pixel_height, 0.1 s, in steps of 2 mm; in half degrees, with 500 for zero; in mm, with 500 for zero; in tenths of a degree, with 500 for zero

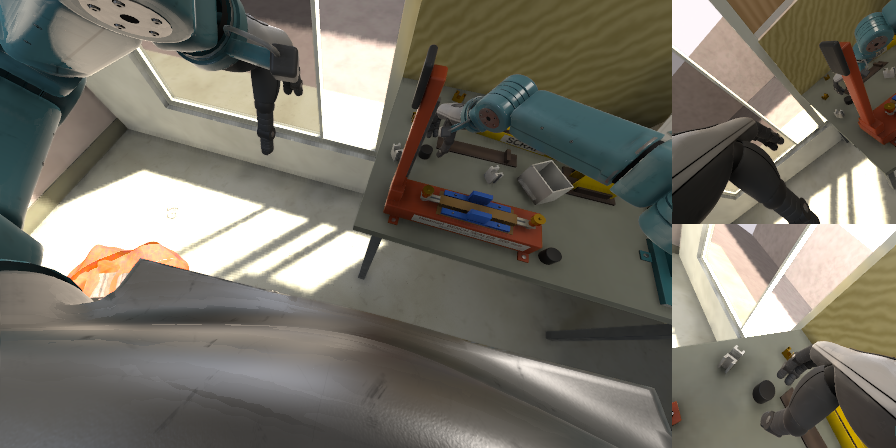R 256 490 464, -1 100 0, -11 0 99, 51, tips 15 14 124, 24 79 126, 6 80 125. L -77 253 292, 0 100 0, -24 0 -97, 96, tips 15 12 123, 21 -106 124, 4 -106 125. Base. Camera 1360, 0 90 43, 100 0 0

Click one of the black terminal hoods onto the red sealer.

R430140427501491499501t500500500i500500500m500500500 L281113553500500500500
